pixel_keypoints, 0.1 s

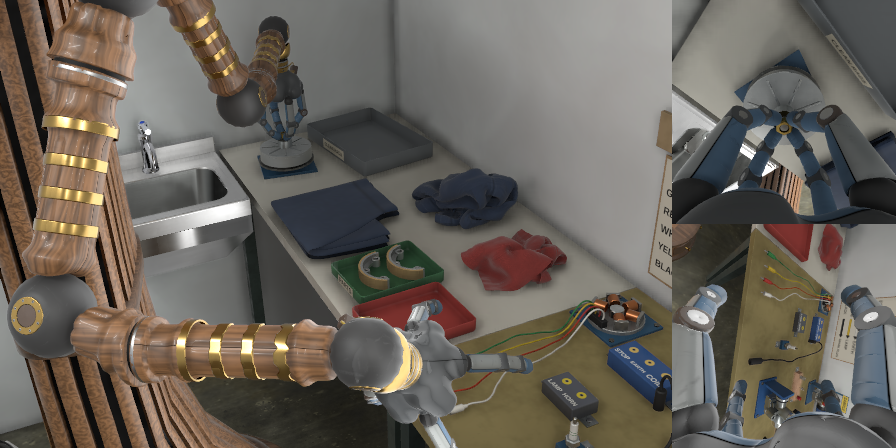R 157 222 1138, 44 28 86, 89 -27 -36, 195, tips 0 -110 179, 109 0 179, 0 109 179, -109 0 179. L -145 -253 2241, 6 87 48, 90 -26 36, 18, tips 0 19 177, 19 1 177, -1 -19 177, -20 0 177. Base. Camera 962, -5 -87 -49

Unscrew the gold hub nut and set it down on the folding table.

R580718500 L443300500451360499442364500t500501500i501500500m500499500r499500500 B500500500
